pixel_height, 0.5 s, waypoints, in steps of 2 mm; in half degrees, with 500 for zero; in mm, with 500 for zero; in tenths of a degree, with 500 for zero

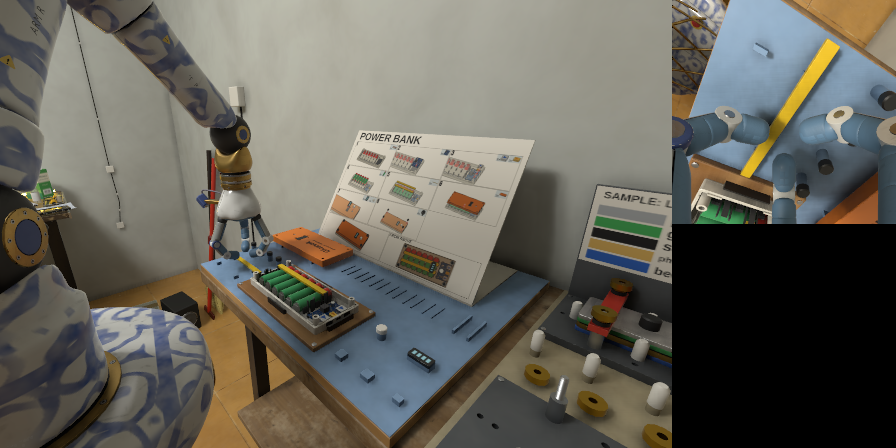R -197 293 633, 1 100 0, 75 -1 66, 25, tips 0 -20 133, 18 10 132, -18 10 133. Base. Camera 1184, 0 33 94, 100 1 0

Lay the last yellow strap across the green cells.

R247256446500500500501t500500500i500500500m499500500 B500500500
